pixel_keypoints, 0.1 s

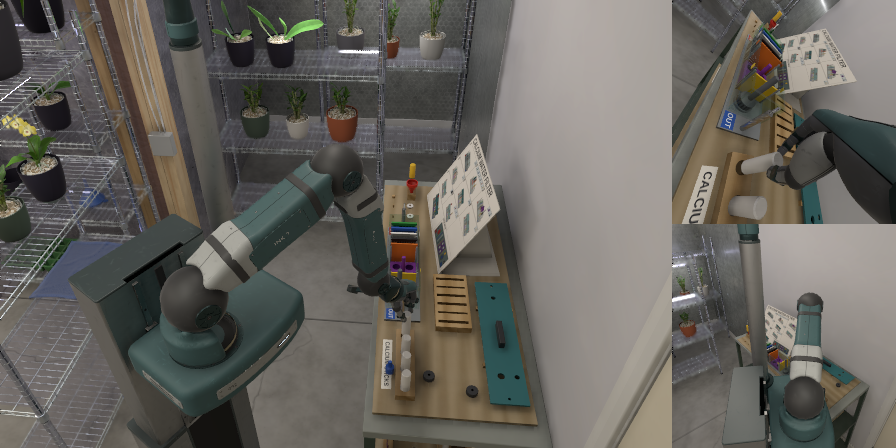R 189 236 1454, 22 82 53, 60 -54 59, 10, tips 15 28 125, 16 63 126, 7 44 67. Base. Camera 1236, -3 -77 -63

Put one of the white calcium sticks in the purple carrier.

R564566487569623489573615486t501506499i501494499m500500500 B500500500
